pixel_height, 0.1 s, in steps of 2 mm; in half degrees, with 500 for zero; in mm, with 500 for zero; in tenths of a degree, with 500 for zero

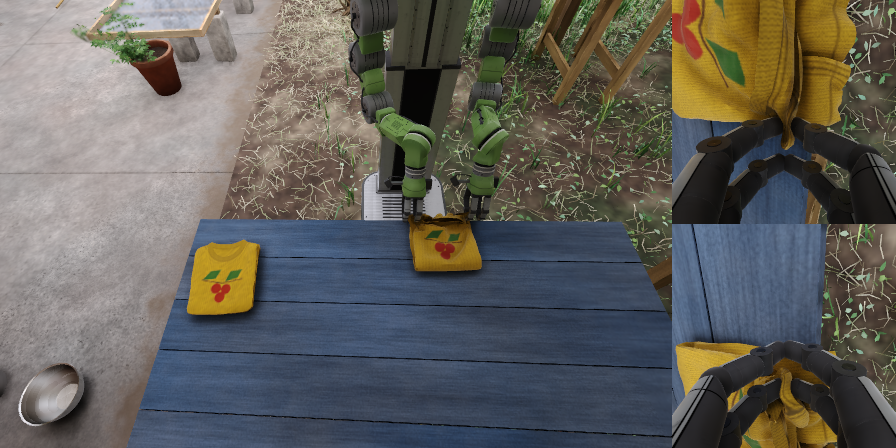R 187 909 615, -2 91 -41, 4 41 91, 0, tips 18 -4 147, 18 6 148, -18 11 145, -18 -5 146. L 387 908 612, -2 91 -41, 5 41 91, 1, tips 19 10 145, 18 -7 147, -18 -4 147, -18 6 146. Base. Camera 1750, -5 83 55, 100 6 0

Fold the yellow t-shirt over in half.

R410216421500500500542t500475499i500529499m500525501r500469500 L472214421500500500548t500526501i500471500m500470500r500529500
